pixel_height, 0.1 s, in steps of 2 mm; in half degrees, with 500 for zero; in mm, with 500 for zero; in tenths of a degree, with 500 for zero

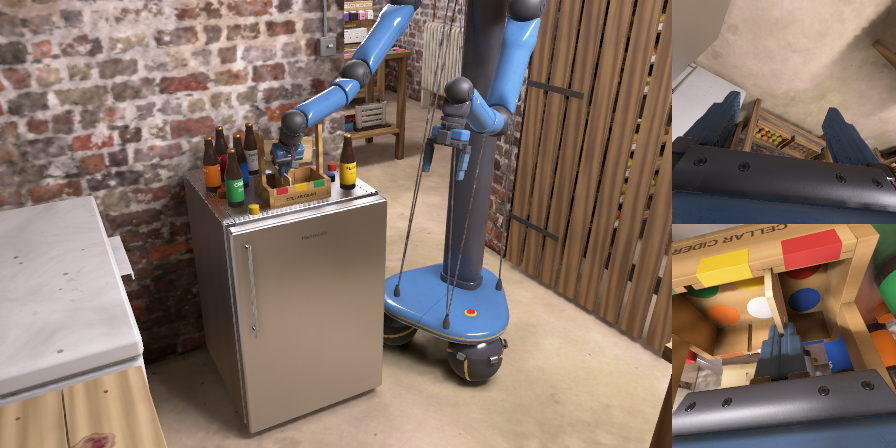R -182 684 1787, -22 87 44, -89 0 -45, 4. L 291 587 1519, -17 96 -22, 79 0 -61, 94. Base. Camera 1626, -1 44 90, 100 1 0

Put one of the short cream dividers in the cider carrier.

R282171471500500500515 L442171520 B500500500
